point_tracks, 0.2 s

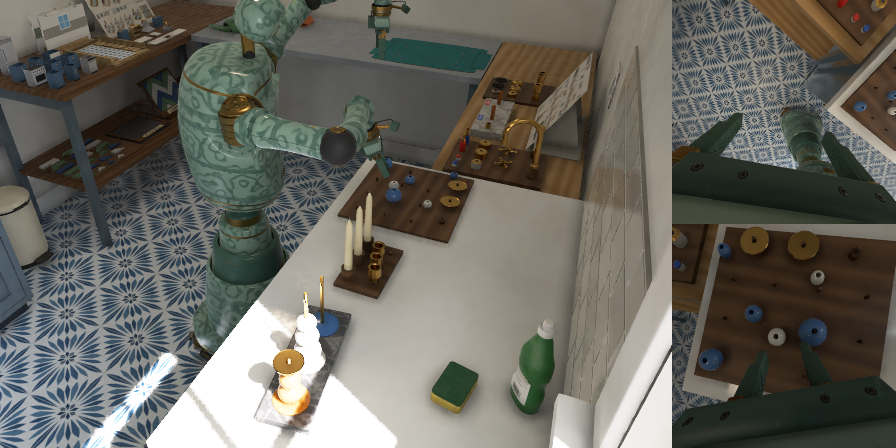R 151 -169 1695, 41 74 53, -1 58 -81, 44. L 154 -608 1923, 1 81 59, 1 59 -81, 110. Base. Camera 945, 1 -81 -59
0: (369.1, 135.8, 1.632)
1: (383.4, 162.9, 1.721)
2: (384.7, 173.4, 1.669)
10: (380.7, 13.2, 1.853)
11: (380.6, 55.1, 1.871)
12: (377.8, 42.8, 1.976)
base: (0.000, 0.000, 0.000)

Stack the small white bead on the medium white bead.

0: (370.7, 136.6, 1.645)
1: (384.8, 163.2, 1.735)
2: (386.3, 173.7, 1.683)
10: (380.6, 13.2, 1.853)
11: (380.5, 55.1, 1.870)
12: (377.7, 42.8, 1.975)
